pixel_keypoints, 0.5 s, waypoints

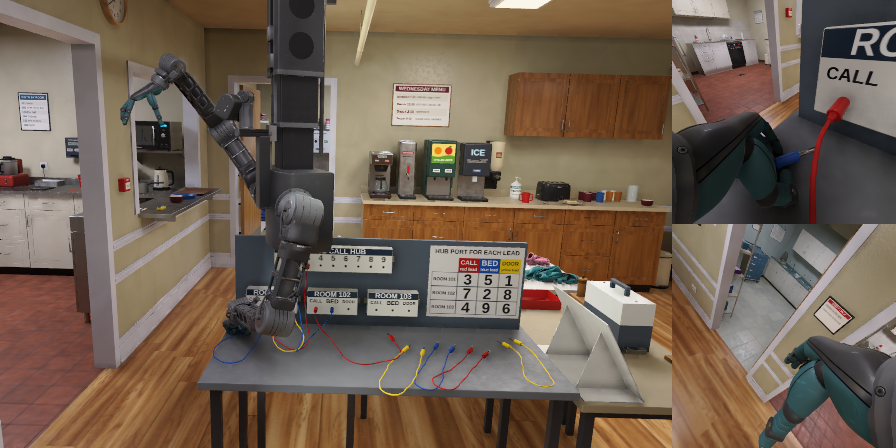R -669 -355 1724, -3 98 19, -93 4 -35, 96, tips 15 -12 123, 21 106 124, 4 106 125, -13 107 122. L -372 434 1968, 27 78 57, 81 13 -57, 15, tips 17 -26 106, 17 -68 108, 6 -44 74, -10 -40 66. Base. Camera 812, 3 -98 -19

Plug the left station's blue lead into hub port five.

R306293500 L394631500408662502404660498t501487496i502512495m500500497r500500497 B500500500
